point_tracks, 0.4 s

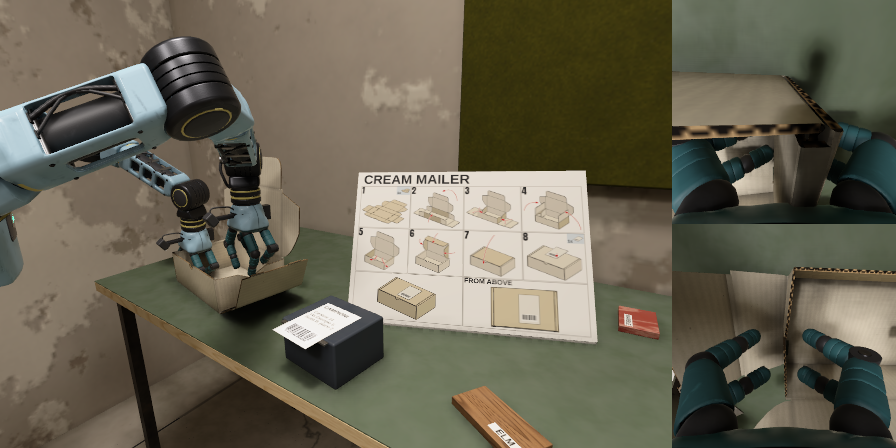R -180 86 822, 1 97 26, -69 -18 70, 42, tips 18 -32 129, 19 27 128, -19 22 113, -19 -22 113. L -358 135 1017, -4 93 36, -69 -28 67, 21, tips 19 19 109, 19 -18 108, -19 -18 108, -19 18 109. Base. Camera 374, -4 -97 -26
0: (245.8, 208.4, 0.791)
1: (257.8, 267.9, 0.800)
2: (242.0, 260.4, 0.844)
3: (0.018, -0.032, 0.129)
4: (0.019, 0.027, 0.128)
5: (-0.019, 0.022, 0.113)
6: (-0.019, -0.022, 0.113)
10: (193.3, 232.4, 0.974)
11: (194.1, 272.1, 1.030)
12: (201.1, 277.9, 1.003)
13: (0.019, 0.019, 0.109)
14: (0.019, -0.018, 0.108)
15: (-0.019, -0.018, 0.108)
16: (-0.019, 0.018, 0.109)
base: (0.000, 0.000, 0.000)

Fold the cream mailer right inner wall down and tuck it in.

0: (259.8, 185.6, 0.690)
1: (267.9, 253.1, 0.717)
2: (249.1, 238.2, 0.762)
3: (0.019, -0.038, 0.124)
4: (0.019, 0.035, 0.119)
5: (-0.019, 0.028, 0.113)
6: (-0.019, -0.029, 0.113)
10: (193.5, 236.7, 0.978)
11: (193.4, 275.5, 1.037)
12: (201.2, 282.3, 1.006)
14: (0.019, -0.023, 0.114)
15: (-0.019, -0.022, 0.112)
16: (-0.019, 0.019, 0.109)
